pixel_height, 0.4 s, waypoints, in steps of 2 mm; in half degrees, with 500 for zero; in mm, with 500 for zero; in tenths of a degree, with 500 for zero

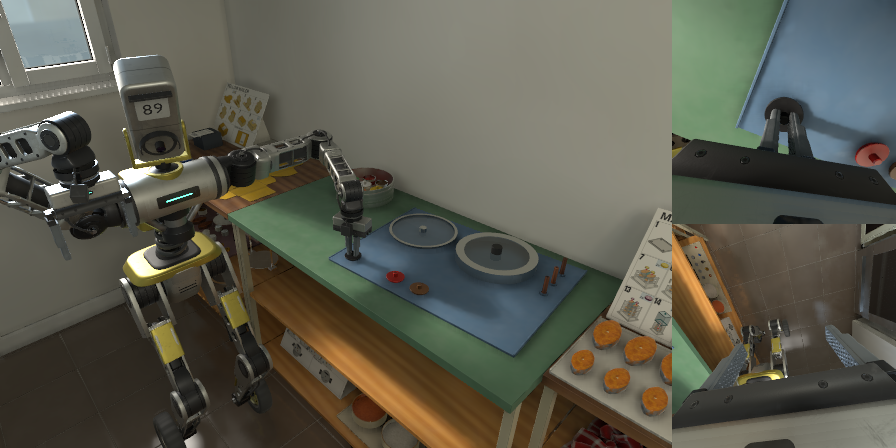R -459 439 744, 0 100 0, -77 0 -64, 110. L 25 790 1226, 0 100 0, 86 -1 -51, 13. Base. Camera 1641, -2 49 87, 100 4 0

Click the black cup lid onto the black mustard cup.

R100240601 L352244435500500500494
